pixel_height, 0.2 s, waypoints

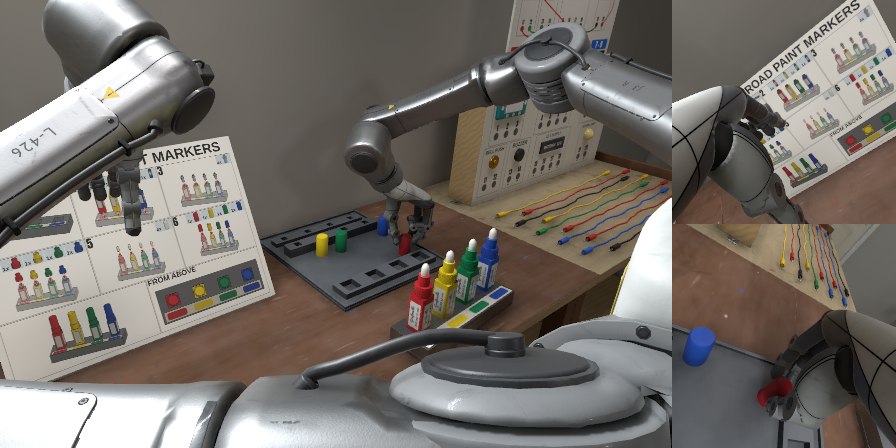R 159 484 934, 0 100 0, 93 0 37, 18, tips 16 33 135, 26 67 136, 7 68 136, -11 43 72. L -250 255 557, 0 100 0, 61 0 -79, 104, tips 9 10 133, 25 -112 135, 7 -113 135, -11 -113 131. Base. Camera 530, 1 44 90, 100 -3 0

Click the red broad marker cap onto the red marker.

R404236045500500500483t503524491i498492496m499491495r500500498 L122204274 B500500500
